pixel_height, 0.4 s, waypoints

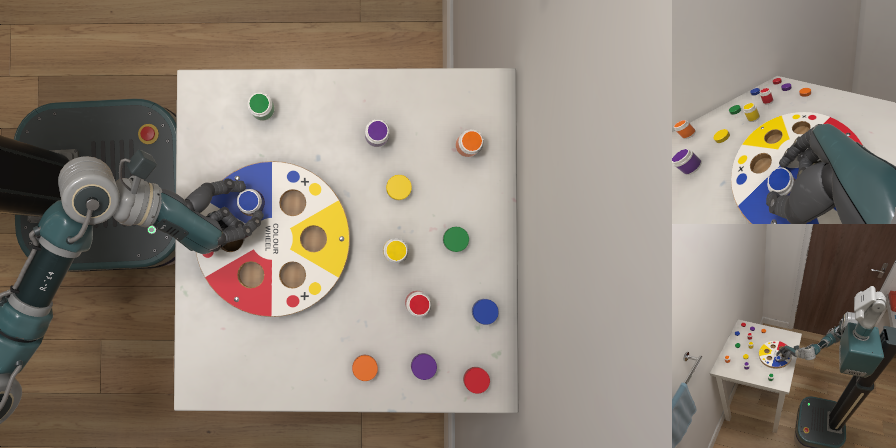R -155 1002 64, 63 67 39, 50 3 -86, 21, tips 15 21 124, 16 70 126, 6 45 63, -10 43 57, -22 42 52. Camera 1052, -3 100 3, 100 3 0

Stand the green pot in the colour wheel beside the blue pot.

R245182073499493499514t500492500i499511500m500499510r500498504l500499503
